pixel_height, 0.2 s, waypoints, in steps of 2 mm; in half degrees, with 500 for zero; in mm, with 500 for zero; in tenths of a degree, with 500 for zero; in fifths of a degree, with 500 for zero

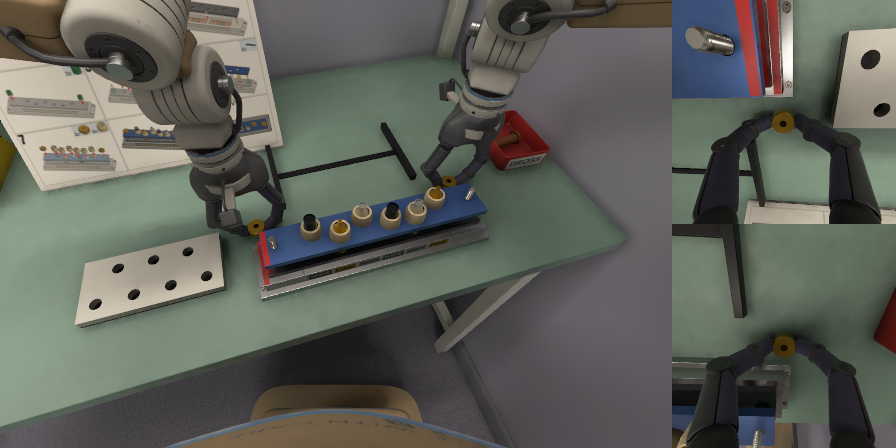R 192 404 370, 0 100 0, 96 0 28, 20, tips 0 -19 145, 0 18 145. L -124 404 276, 7 100 2, -96 7 -29, 21, tips 0 18 145, 0 -19 146. Base. Head 0 55. Camera 1281, 0 82 57, 100 0 0

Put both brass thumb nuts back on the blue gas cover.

R449176442500500500485t500527487i500460477 L253222443500500500486t500481492i500528487 B500500500
